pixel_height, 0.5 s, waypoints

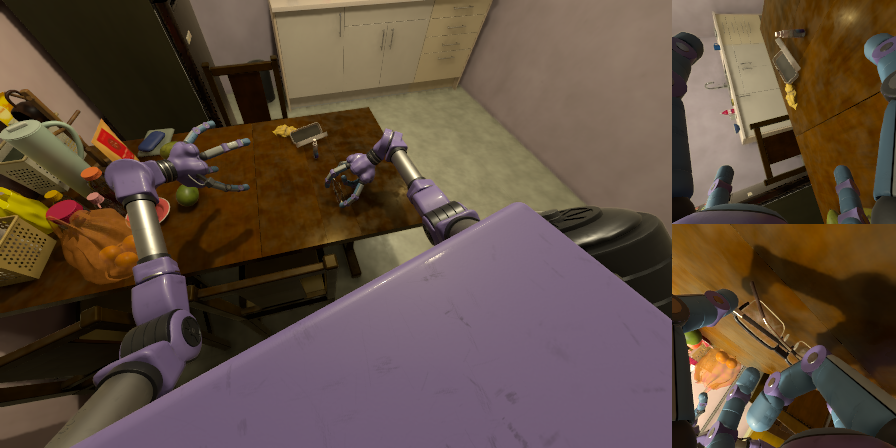R 9 725 650, -68 71 -18, 25 1 -97, 134, tips 0 -74 180, -26 0 113, -1 80 180, -55 0 179. L -357 520 607, 51 40 76, 43 65 -63, 195, tips 0 110 179, 110 0 179, 0 -110 179, -110 0 179. Camera 757, 0 84 55, 100 0 0

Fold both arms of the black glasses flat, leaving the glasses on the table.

R337188031498500500520t500487502i500500500m500510501r499500500 L227156236499502500500i499500500m500500500
